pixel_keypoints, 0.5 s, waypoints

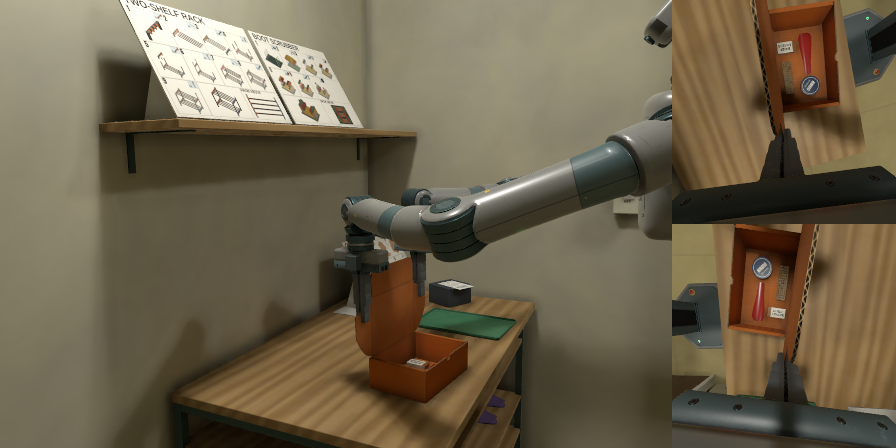R 237 192 1553, 4 99 12, -81 -4 59, 2. L 65 225 1322, 4 99 12, 81 4 -59, 2. Base. Camera 1412, -2 -99 -13

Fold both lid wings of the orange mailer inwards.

R582537497585600499581598497 L526564497531637500525637496
